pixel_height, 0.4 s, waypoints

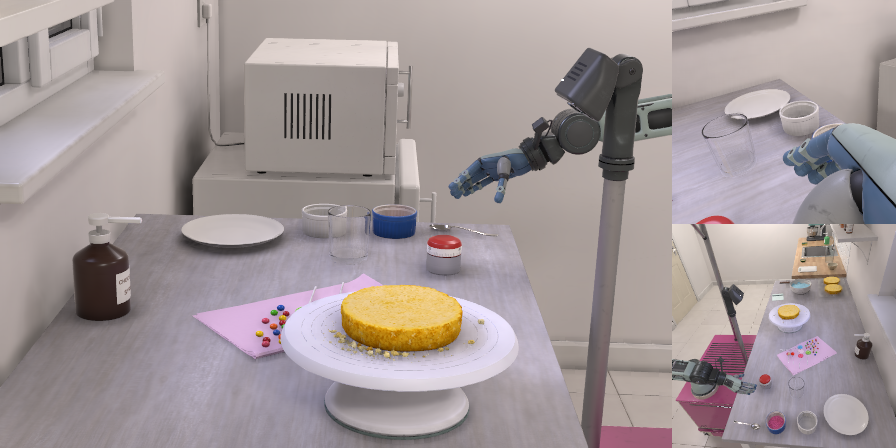R 267 529 1934, -53 64 -56, -73 -1 68, 81, tips 13 -11 103, 18 89 104, 3 90 105, -11 90 102, -23 88 86. Camera 657, 1 29 96, 100 -2 0

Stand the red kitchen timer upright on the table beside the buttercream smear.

done
